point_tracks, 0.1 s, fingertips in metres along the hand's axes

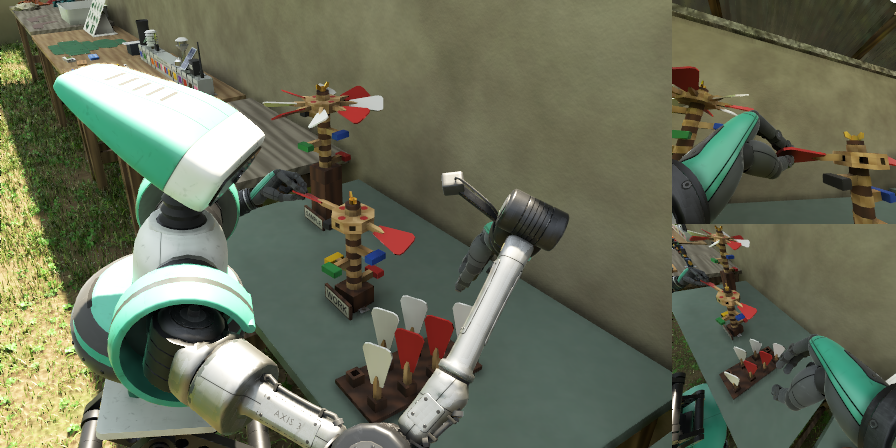R 196 79 869, -35 71 62, 48 -43 77, 24, tips 15 27 124, 24 66 125, 7 66 125, -9 40 66, -21 39 59. L -88 -82 1482, 93 30 -21, -31 95 0, 0, tips 15 -37 125, 23 -49 125, 6 -52 124, -10 -43 56, -22 -42 51. Base. Camera 1629, -3 -88 -48
0: (507.4, 219.0, 0.795)
1: (460.5, 283.2, 0.852)
2: (469.4, 268.5, 0.886)
3 thumb: (0.015, 0.027, 0.124)
4 index: (0.024, 0.066, 0.125)
5 middle: (0.007, 0.066, 0.125)
6 ring: (-0.009, 0.040, 0.066)
7 little: (-0.021, 0.039, 0.059)
10: (258.4, 177.9, 1.507)
11: (299.4, 194.9, 1.482)
12: (301.8, 187.5, 1.482)
13 thumb: (0.015, -0.037, 0.125)
14 index: (0.023, -0.049, 0.125)
15 middle: (0.006, -0.052, 0.124)
16 ring: (-0.010, -0.043, 0.056)
17 little: (-0.022, -0.042, 0.051)
base: (0.000, 0.000, 0.000)

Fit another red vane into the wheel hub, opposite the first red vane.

0: (507.5, 219.0, 0.795)
1: (460.6, 283.2, 0.852)
2: (469.5, 268.4, 0.886)
3 thumb: (0.015, 0.026, 0.124)
10: (259.8, 178.7, 1.503)
11: (300.9, 195.8, 1.478)
12: (303.3, 188.4, 1.478)
13 thumb: (0.019, -0.051, 0.119)
14 index: (0.023, -0.045, 0.123)
15 middle: (0.006, -0.047, 0.121)
17 little: (-0.021, -0.042, 0.051)
